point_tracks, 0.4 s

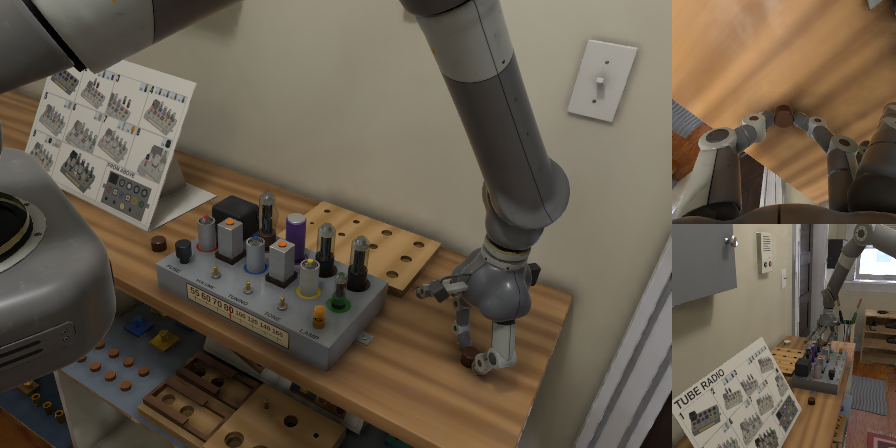R 207 189 840, -9 82 56, -30 -56 77, 24, tips 0 -25 177, 30 125 157, 0 22 179, -30 121 161. Base. Camera 610, 7 -85 -52
0: (492.0, 288.0, 0.773)
1: (479.9, 359.4, 0.823)
2: (465.5, 337.9, 0.857)
3: (0.000, -0.025, 0.177)
4: (0.030, 0.125, 0.157)
5: (0.000, 0.022, 0.179)
6: (-0.030, 0.121, 0.161)
base: (0.000, 0.000, 0.000)

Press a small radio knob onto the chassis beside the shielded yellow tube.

0: (491.9, 287.2, 0.772)
1: (476.4, 353.8, 0.830)
2: (468.0, 341.3, 0.850)
3: (0.000, -0.002, 0.166)
4: (0.030, 0.115, 0.165)
5: (0.000, -0.014, 0.161)
6: (-0.030, 0.112, 0.167)
